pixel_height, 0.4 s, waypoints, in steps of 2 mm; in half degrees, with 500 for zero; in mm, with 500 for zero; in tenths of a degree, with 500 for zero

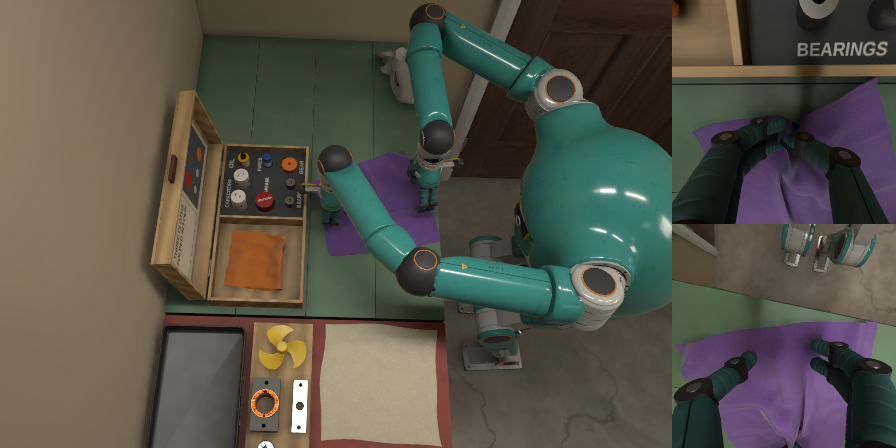R 254 1328 733, -1 100 -1, 23 -1 -97, 58, tips 0 -38 145, 12 37 146, -12 37 147. L 43 1351 682, 0 100 -2, 7 2 100, 0, tips 0 6 142, 12 -5 143, -12 -6 144. Base. Camera 2126, 4 90 44, 100 -4 0

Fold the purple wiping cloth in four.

R417192397500500500502t500499500i500501500m500501500 L330213387t500477485i500517490m500519490 B500500500
